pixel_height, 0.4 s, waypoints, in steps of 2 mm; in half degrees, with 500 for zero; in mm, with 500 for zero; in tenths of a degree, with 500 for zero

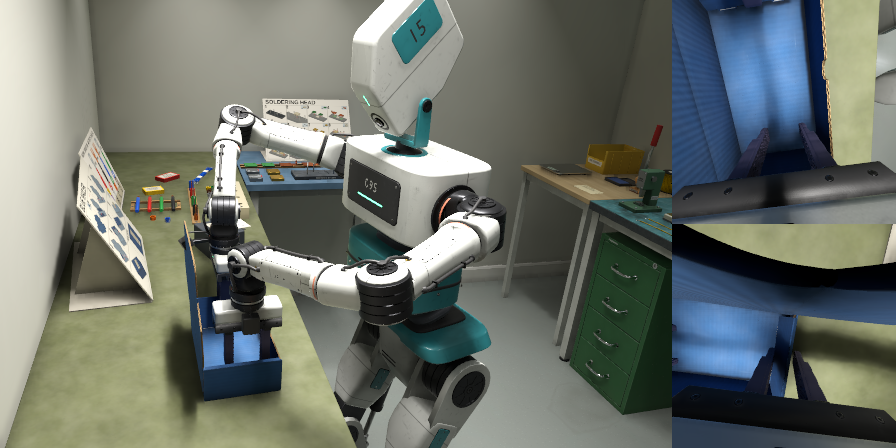R -216 713 1200, 0 100 0, -31 0 95, 33. L -135 729 997, 0 100 1, 95 0 31, 55. Base. Camera 1564, 2 36 93, 100 -6 0

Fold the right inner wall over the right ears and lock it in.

R222313425502500500467 L247379411501500498501 B500500500
